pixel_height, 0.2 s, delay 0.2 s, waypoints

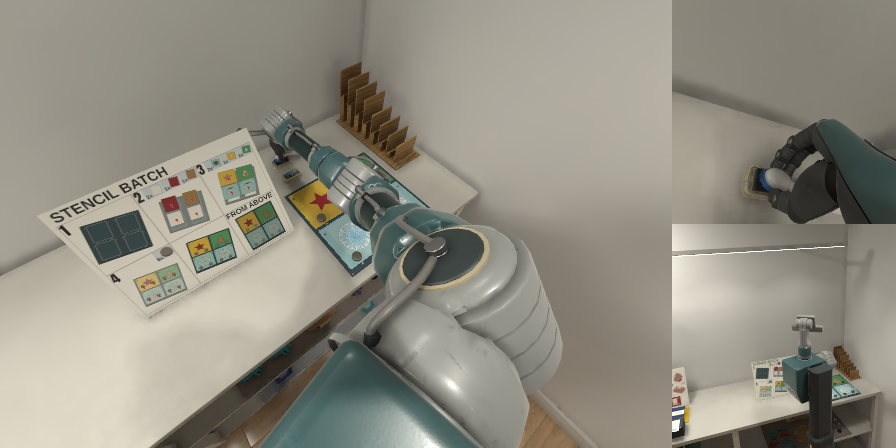R -186 639 687, 0 100 1, -23 0 97, 16, tips 13 28 124, 25 57 125, 6 59 125, -10 43 56, -22 42 51. Base. Head -49 57. Camera 673, 0 84 54, 100 0 0

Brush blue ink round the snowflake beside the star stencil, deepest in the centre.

R283149074500500500485t506518495i497487495m500497499r500500500l501500501 B500499500
